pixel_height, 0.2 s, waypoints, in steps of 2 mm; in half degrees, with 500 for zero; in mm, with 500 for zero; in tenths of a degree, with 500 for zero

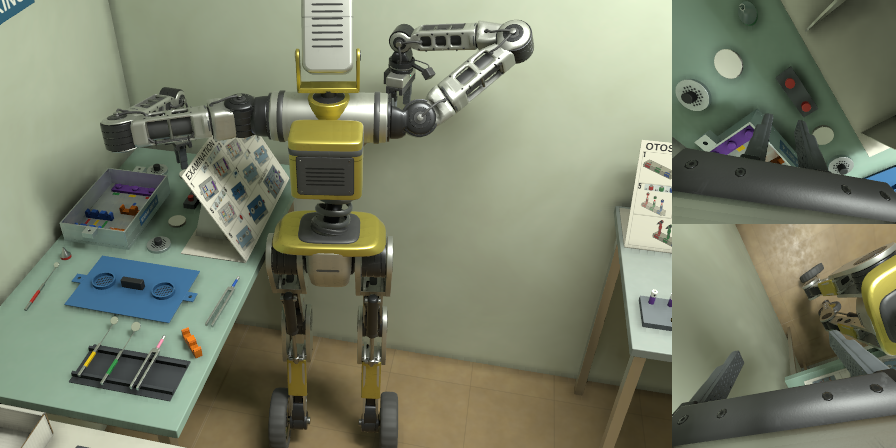R 164 972 1791, 0 100 0, -39 0 -92, 110. L -474 1156 1827, -1 100 1, 47 1 -88, 29. Base. Camera 2105, -1 61 79, 100 1 0

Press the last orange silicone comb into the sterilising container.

R399109567 L181161474500500500500 B498500505
